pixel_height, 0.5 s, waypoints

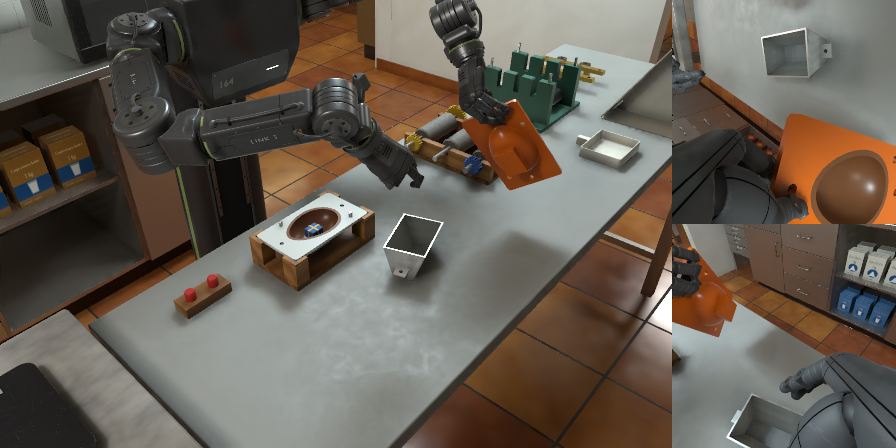R 70 530 874, -3 75 66, 89 31 -32, 81, tips 13 -9 104, 20 83 106, 5 87 106, -8 34 55, -18 33 50. L 283 510 1013, 78 59 -19, 53 -47 70, 0, tips 18 -35 104, 18 -48 106, 7 -44 104, -10 -37 100, -22 -40 91. Base. Camera 761, -2 59 80, 100 4 0

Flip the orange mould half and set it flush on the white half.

R418159261522542516500t500500500i500503499m500500500r500500499l500500499 L472109280453509516500t498457466i497532480m497511493r501503499l500499500 B500500500
